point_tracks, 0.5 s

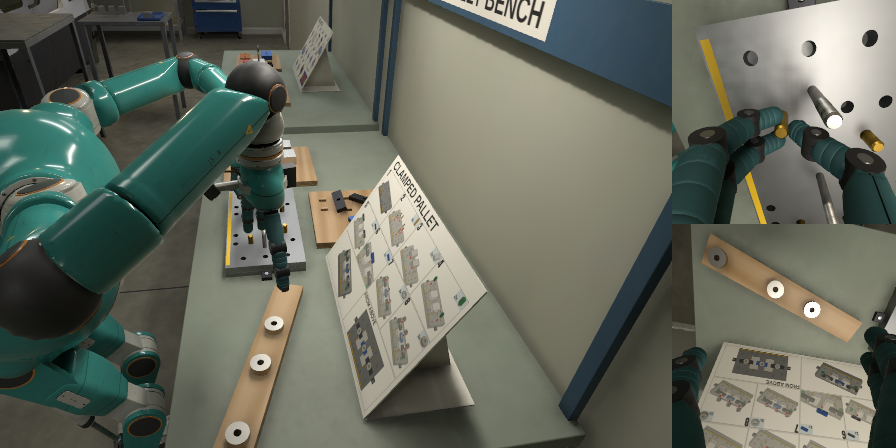R -102 38 655, -3 83 56, -40 -53 75, 126, tips 0 -75 146, 12 74 147, -12 74 147. L -228 -74 1166, -4 82 57, 100 5 -1, 2, tips 0 12 145, 12 -9 147, -12 -6 147. Base. Camera 663, 3 -83 -56
0: (261.3, 177.0, 0.587)
1: (281.6, 278.7, 0.600)
2: (253.9, 222.5, 0.710)
3: (0.000, -0.075, 0.146)
4: (0.012, 0.074, 0.147)
5: (-0.012, 0.074, 0.147)
10: (245.3, 153.8, 1.097)
11: (253.1, 195.2, 1.166)
12: (244.9, 194.8, 1.166)
13: (0.000, 0.012, 0.145)
14: (0.012, -0.009, 0.147)
15: (-0.012, -0.006, 0.147)
base: (0.000, 0.000, 0.000)

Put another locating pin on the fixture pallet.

10: (245.8, 157.9, 1.104)
11: (253.2, 198.9, 1.172)
12: (245.7, 198.5, 1.172)
13: (0.000, 0.010, 0.145)
14: (0.012, -0.007, 0.146)
15: (-0.012, -0.005, 0.147)
